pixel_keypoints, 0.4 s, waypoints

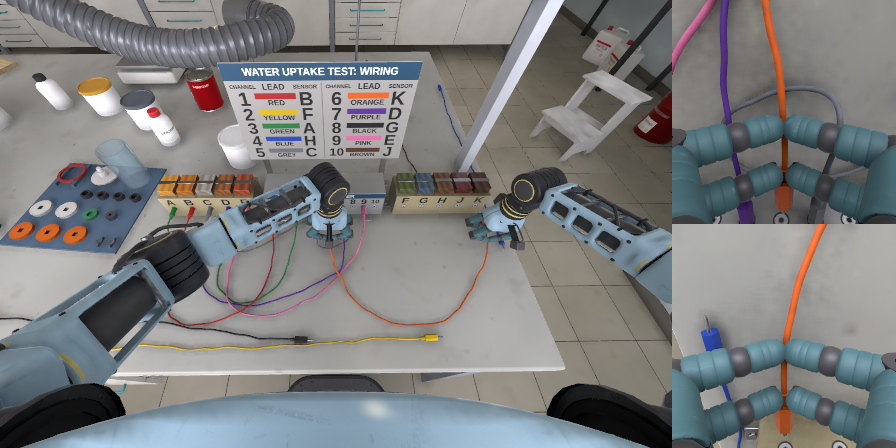R 397 32 718, 0 48 88, -100 0 0, 0, tips 19 -6 109, 19 8 109, -19 9 109, -19 -8 109. L -16 29 719, 0 48 88, -100 0 -1, 0, tips 19 7 109, 19 -8 109, -19 -8 109, -19 9 109. Base. Head 0 56. Camera 644, 0 -55 -83

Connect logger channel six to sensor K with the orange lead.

R668481509648515508640515508t500503498i500496497m500496497r500504497 L491482509489515508496515508t500497498i500504497m500504497r500496497 B500500500 E501499
